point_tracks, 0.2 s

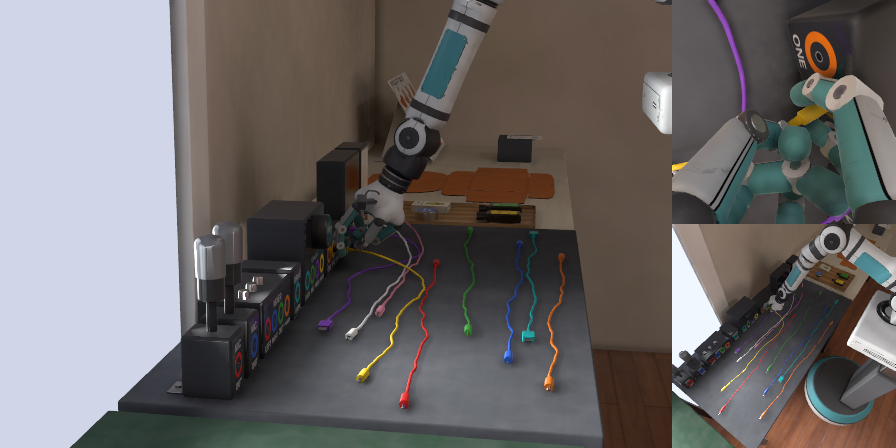R 35 55 2010, -46 85 27, -9 -35 93, 25, tips 0 15 122, 23 -10 147, 13 23 148, 16 -12 101, 22 8 78. Base. Camera 519, 0 -98 -21
0: (382.8, 198.5, 1.978)
1: (354.4, 256.4, 1.989)
2: (351.8, 247.5, 2.031)
3: (0.000, 0.015, 0.122)
4: (0.023, -0.010, 0.147)
5: (0.013, 0.023, 0.148)
6: (0.016, -0.012, 0.101)
7: (0.022, 0.008, 0.078)
base: (0.000, 0.000, 0.000)

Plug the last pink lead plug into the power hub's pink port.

0: (382.9, 198.6, 1.978)
1: (354.8, 257.4, 1.985)
2: (351.7, 246.8, 2.035)
3: (0.000, 0.028, 0.100)
4: (0.024, -0.009, 0.147)
5: (0.015, 0.021, 0.146)
6: (0.012, -0.017, 0.093)
7: (0.020, 0.006, 0.094)
